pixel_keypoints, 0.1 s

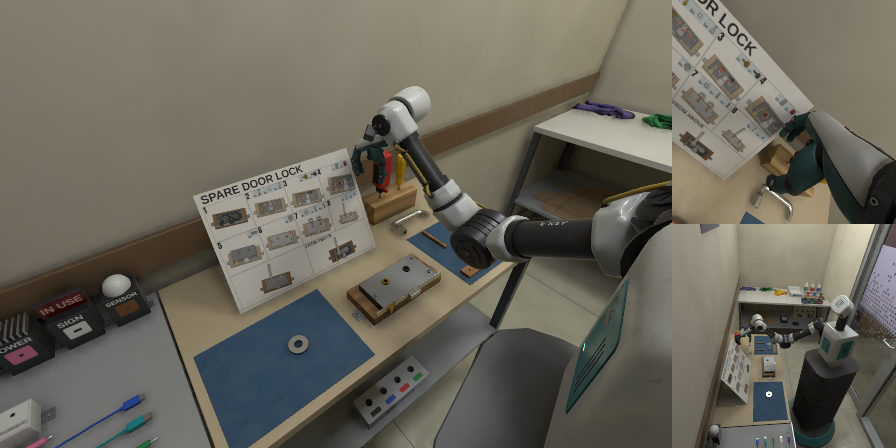R 91 -132 869, 9 78 62, -67 -42 62, 62, tips 15 8 124, 24 85 125, 7 85 125, -10 40 66, -22 39 60. Base. Camera 1452, -3 -79 -61

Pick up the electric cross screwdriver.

R538341535547411535529398529t500500500i500500500m500500500r500500501l500500499 B500500500
